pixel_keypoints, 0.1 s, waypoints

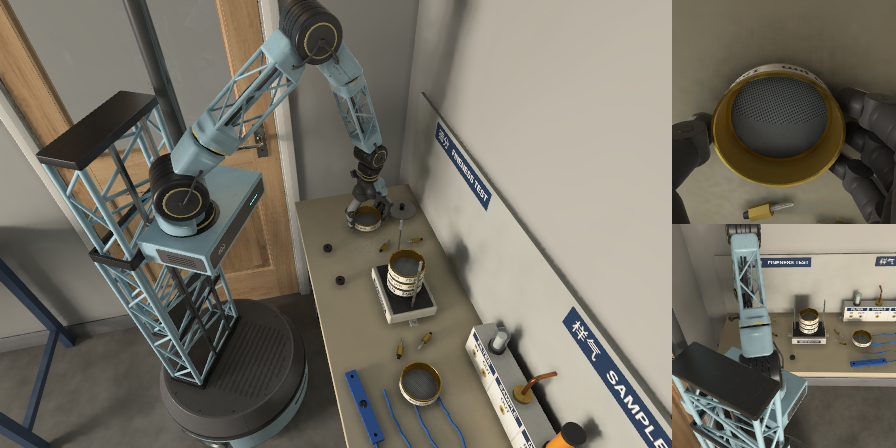R 115 -28 1508, 2 71 71, 86 -37 35, 105, tips 0 -68 176, 30 50 178, 0 60 178, -30 48 178. Base. Camera 1093, -2 -70 -71

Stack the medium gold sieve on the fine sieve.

R532449500518494502543480498t500525500i500497500m500489501r500497500 B501500500
